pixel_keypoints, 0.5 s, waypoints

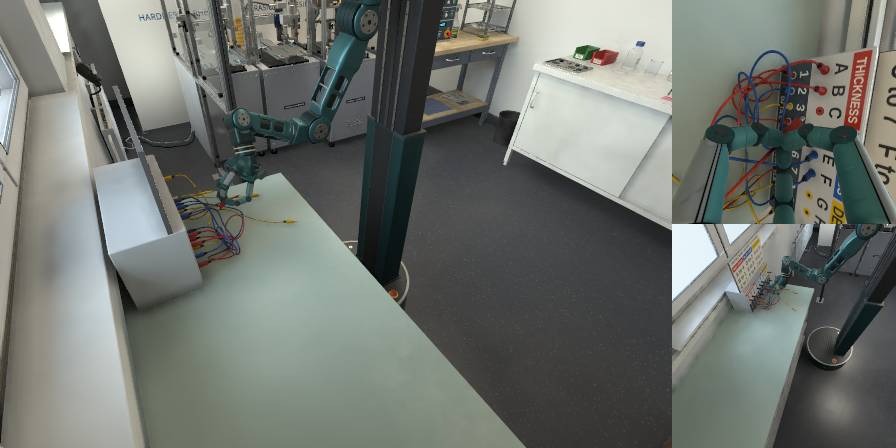R -326 -60 1064, -44 90 -7, -80 -42 -42, 1, tips 0 -10 137, 5 3 134, -9 5 137. Base. Camera 792, 2 -76 -64

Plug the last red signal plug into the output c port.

R389439428370493455366490465t500515489i488493489m518490484 B500500500
